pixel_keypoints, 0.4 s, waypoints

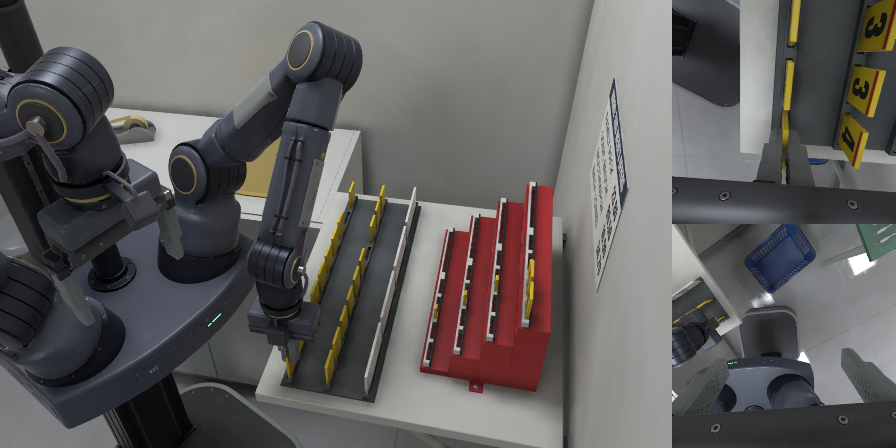R -222 59 712, 5 75 66, -63 54 -56, 110. L -80 226 1143, 5 75 66, 97 13 -22, 4. Base. Camera 978, -6 -75 -66

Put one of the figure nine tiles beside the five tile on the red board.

R263449500341529500244633500 L465586464477661466466658466 B500500500
